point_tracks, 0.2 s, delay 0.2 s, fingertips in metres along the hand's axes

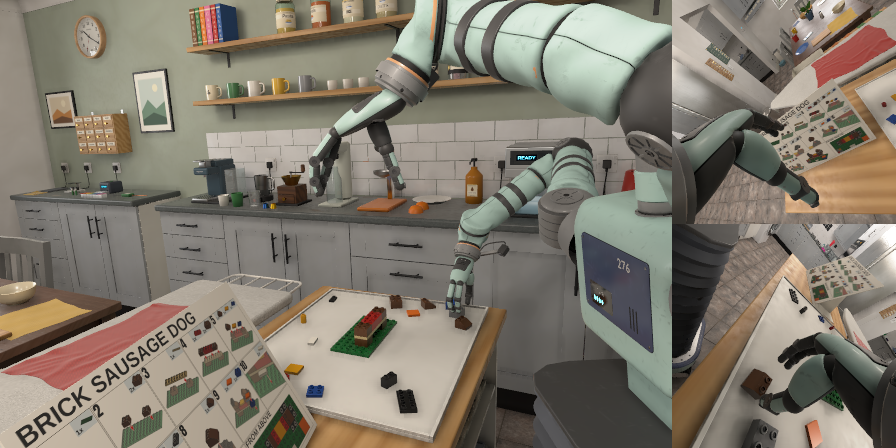R 309 199 1174, 6 97 23, -66 21 -72, 47, tips 13 9 104, 20 69 105, 5 69 105. L 29 -49 595, 6 97 22, 100 -5 -4, 81, tips 13 10 103, 18 -89 104, 3 -90 105. Base. Camera 1385, -6 -97 -22
0: (460.7, 257.1, 1.147)
1: (467.1, 299.3, 1.198)
2: (454.2, 308.4, 1.150)
3 thumb: (0.013, 0.009, 0.104)
4 index: (0.020, 0.069, 0.105)
5 middle: (0.005, 0.069, 0.105)
10: (354.0, 83.5, 0.569)
11: (399.0, 181.4, 0.593)
12: (318.3, 185.5, 0.597)
13 thumb: (0.013, 0.010, 0.103)
14 index: (0.018, -0.089, 0.104)
15 middle: (0.003, -0.090, 0.105)
base: (0.000, 0.000, 0.000)

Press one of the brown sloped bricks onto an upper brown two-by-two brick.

0: (460.9, 267.4, 1.152)
1: (466.8, 309.5, 1.200)
2: (455.0, 317.9, 1.157)
3 thumb: (0.013, 0.014, 0.104)
4 index: (0.020, 0.065, 0.105)
5 middle: (0.005, 0.065, 0.105)
10: (353.8, 83.7, 0.569)
11: (398.9, 181.5, 0.593)
12: (318.2, 185.7, 0.597)
